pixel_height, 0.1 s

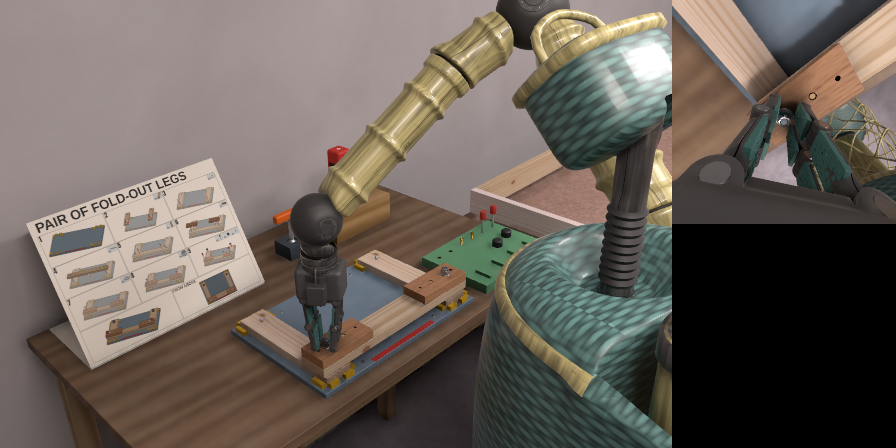R -60 768 1059, 0 100 0, 98 0 -19, 20. Camera 862, -2 46 89, 100 5 0

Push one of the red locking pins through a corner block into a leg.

R325333098
